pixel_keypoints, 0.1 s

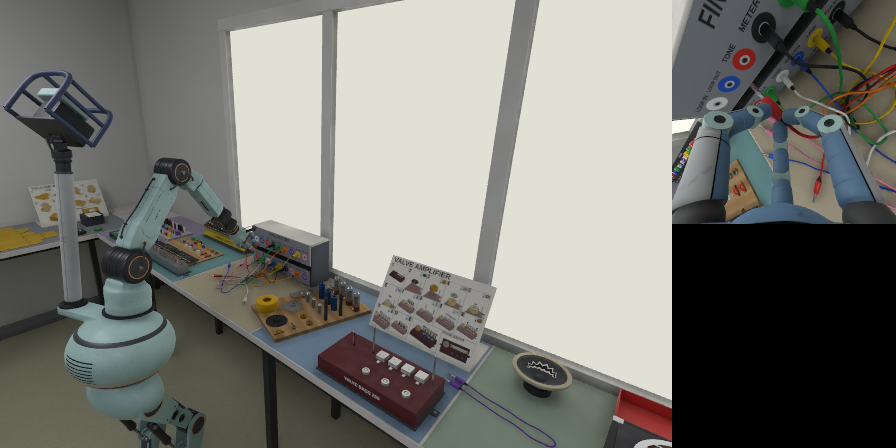R -432 119 1871, 37 59 71, -36 80 -47, 12, tips 0 -24 147, 8 2 144, -9 0 144. Base. Camera 857, 2 -95 -31

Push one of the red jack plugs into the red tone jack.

R402512505418530500416534505t500500500i489498495m511499495 B500500500
